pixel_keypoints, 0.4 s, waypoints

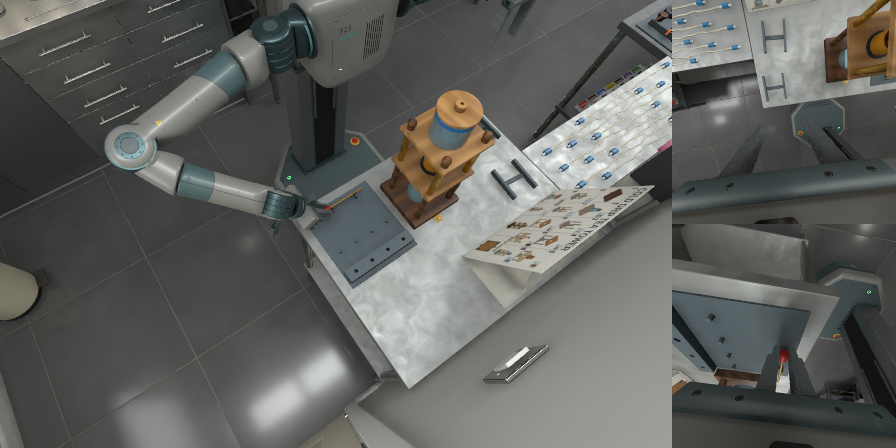R -33 -43 1167, 45 2 89, -57 -76 31, 16. L 452 -511 1015, -2 39 92, -83 51 -23, 73. Base. Camera 1901, 2 -39 -92

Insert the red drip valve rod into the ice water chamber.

R489409346511435361503428363 L685157500651229500676209500 B500500500
